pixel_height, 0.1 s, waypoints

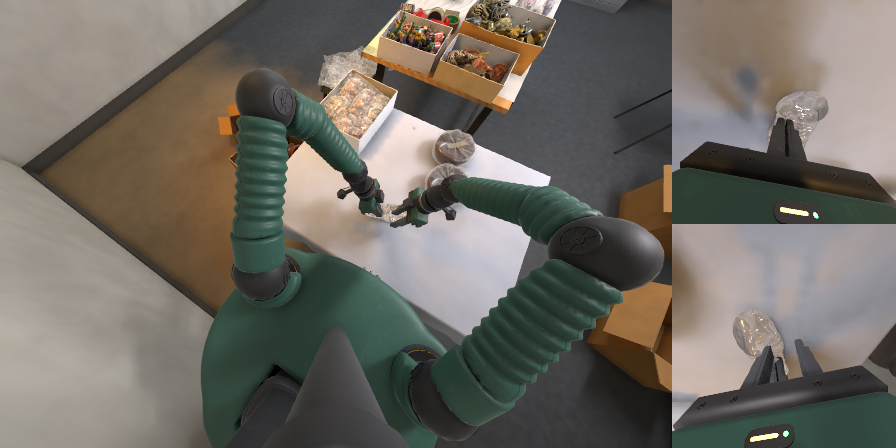R 211 740 307, -35 93 7, -20 0 -98, 38. L 160 768 343, 42 91 -8, 20 0 98, 2. Camera 787, 0 93 36, 100 0 0

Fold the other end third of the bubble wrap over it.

R400207073495500481502 L378212017500500500498
